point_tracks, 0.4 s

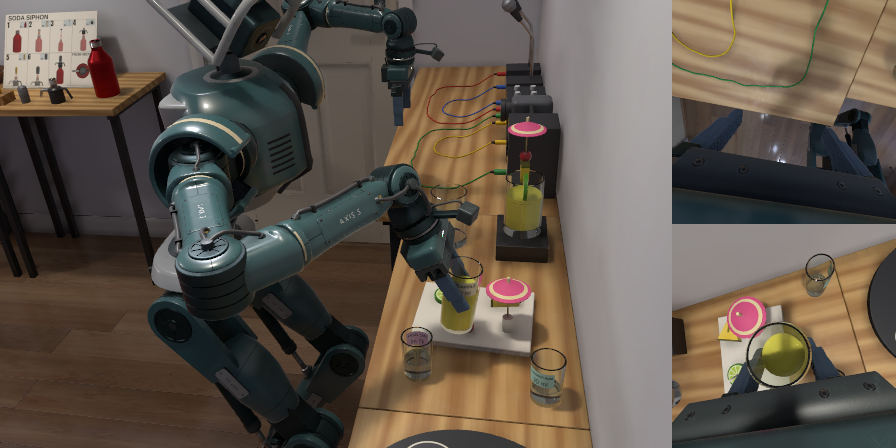R 196 104 1044, 54 76 36, -23 54 -81, 56. L 160 -269 1604, 8 87 49, -23 49 -84, 110. Base. Camera 742, -8 -87 -49
0: (422.9, 231.5, 1.001)
1: (462.7, 275.1, 1.074)
2: (459.1, 305.2, 1.013)
10: (399.9, 61.2, 1.545)
11: (397.4, 120.4, 1.549)
12: (405.6, 101.4, 1.658)
base: (0.000, 0.000, 0.000)

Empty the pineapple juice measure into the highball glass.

0: (413.0, 187.3, 1.050)
1: (439.5, 231.3, 1.136)
2: (437.7, 256.1, 1.087)
10: (399.9, 61.1, 1.545)
11: (397.4, 120.4, 1.550)
12: (405.6, 101.3, 1.658)
